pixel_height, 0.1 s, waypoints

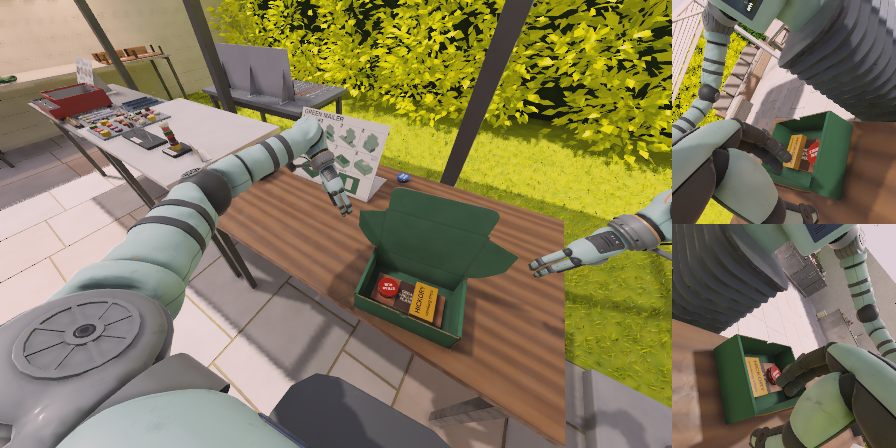R 424 413 250, -18 97 15, -97 -16 -17, 45, tips 13 11 104, 18 68 106, 4 68 105. L -4 413 459, 23 97 -5, -46 16 87, 45, tips 13 -11 105, 18 -68 105, 3 -68 106. Base. Head 26 42. Camera 619, -3 72 69, 100 4 0

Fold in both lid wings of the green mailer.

R503256200500501500492t500505500i500495500m500494500 L366215200500498500492t500495500i500506500m500506500 B500499500 E497500
